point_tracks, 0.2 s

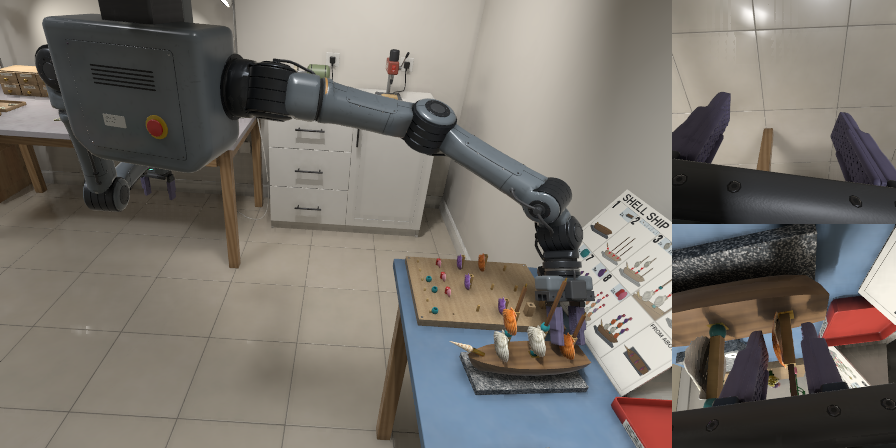R 459 227 803, 0 99 -14, 99 1 10, 33. L -663 -115 1525, -6 86 51, -97 -18 18, 94. Base. Camera 1430, 6 -86 -51
0: (561.7, 276.3, 0.820)
1: (554.0, 337.6, 0.800)
2: (578.9, 337.1, 0.806)
10: (153.7, 162.8, 1.464)
11: (145.8, 190.1, 1.536)
12: (172.6, 195.0, 1.515)
base: (0.000, 0.000, 0.000)

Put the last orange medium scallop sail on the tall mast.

0: (560.0, 273.4, 0.826)
1: (552.3, 334.2, 0.807)
2: (577.0, 333.7, 0.812)
